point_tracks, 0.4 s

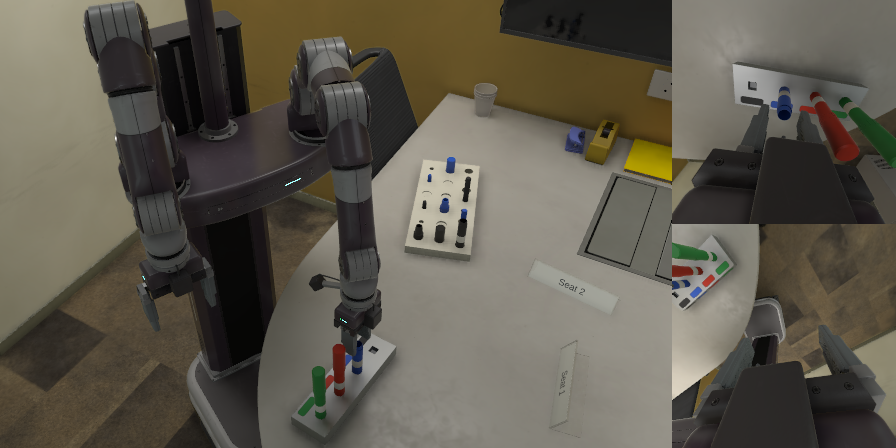R -270 150 1156, 1 75 66, -84 36 -40, 94. L 43 236 1336, 0 75 66, -59 54 -61, 42. Base. Camera 1184, -1 -76 -65
0: (169.4, 259.1, 1.077)
1: (211.3, 295.0, 1.179)
2: (150.7, 321.8, 1.133)
10: (357.2, 299.5, 1.257)
11: (347.2, 349.1, 1.317)
12: (364.4, 329.5, 1.355)
base: (0.000, 0.000, 0.000)

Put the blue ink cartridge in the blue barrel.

0: (169.2, 258.9, 1.078)
1: (211.1, 294.9, 1.179)
2: (150.5, 321.6, 1.134)
10: (373.2, 277.5, 1.253)
11: (364.3, 326.4, 1.317)
12: (377.7, 310.9, 1.348)
